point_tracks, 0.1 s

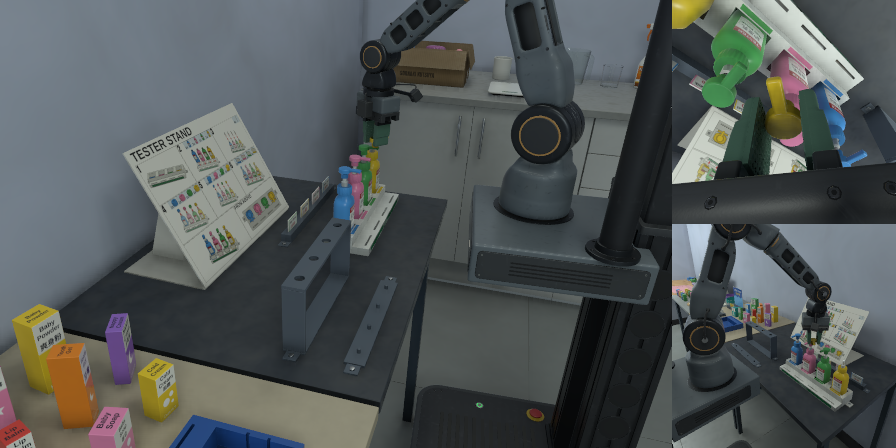R 93 -200 1314, -3 90 43, 58 36 -73, 25. Base. Camera 609, 2 -90 -44
0: (377.8, 85.7, 1.263)
1: (368.8, 135.1, 1.330)
2: (381.0, 139.9, 1.297)
base: (0.000, 0.000, 0.000)

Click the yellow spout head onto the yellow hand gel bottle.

0: (376.3, 82.7, 1.305)
1: (370.7, 130.7, 1.373)
2: (376.0, 135.1, 1.341)
